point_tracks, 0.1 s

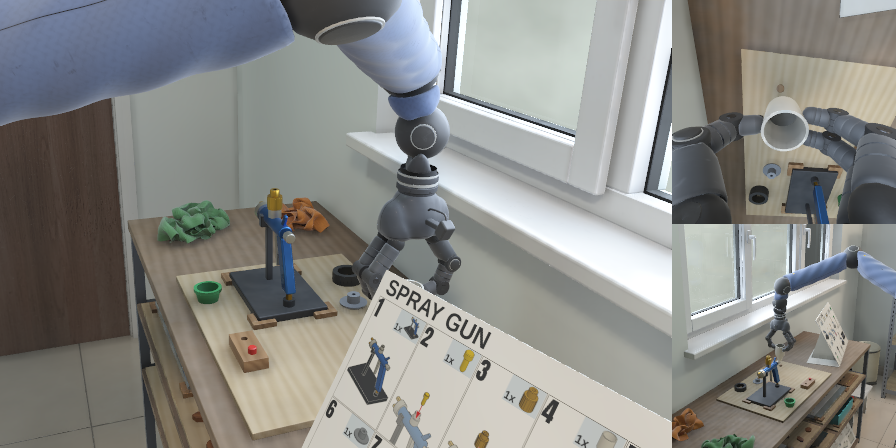R 108 117 1067, -5 94 34, -90 10 -42, 42, tips 0 -34 159, 15 31 160, -15 31 160. Camera 603, 3 -94 -35
0: (412.2, 226.1, 1.026)
1: (422.5, 296.3, 1.080)
2: (387.7, 302.4, 1.054)
3: (0.000, -0.034, 0.159)
4: (0.015, 0.031, 0.160)
5: (-0.015, 0.031, 0.160)

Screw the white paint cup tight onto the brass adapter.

0: (394.8, 201.4, 1.041)
1: (399.5, 271.2, 1.097)
2: (377.9, 278.4, 1.067)
3: (0.000, -0.025, 0.155)
4: (0.015, 0.023, 0.158)
5: (-0.015, 0.023, 0.158)
